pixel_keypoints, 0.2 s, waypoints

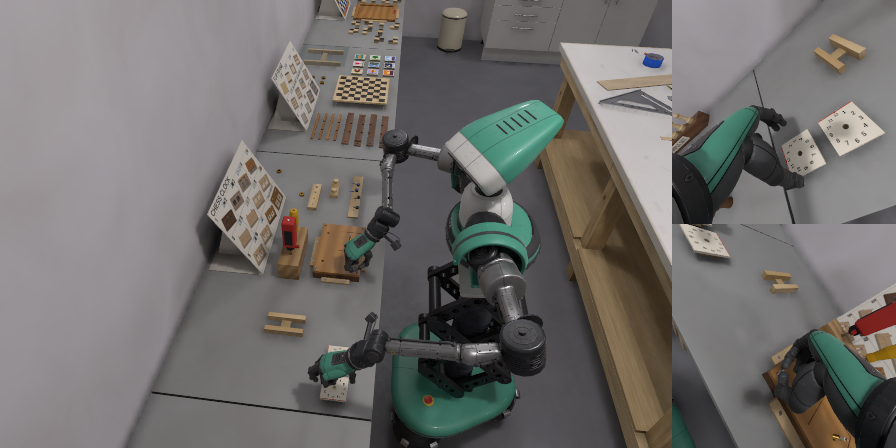R 70 155 1652, -1 72 69, -92 26 -29, 0, tips 17 35 106, 19 54 108, 7 44 68, -10 41 61, -21 40 55. L -5 416 1333, -1 73 68, 99 9 -9, 84, tips 15 3 125, 24 -96 125, 6 -96 125, -10 -40 66, -21 -39 60. Base. Camera 2155, 1 -73 -68

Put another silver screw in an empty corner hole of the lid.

R521528504522566501517569501t500502499i500497499m500500500r500500500l500500500 L497690500515731500479724500t500500500i500500500m500500500r500499499l500500500 B500500500
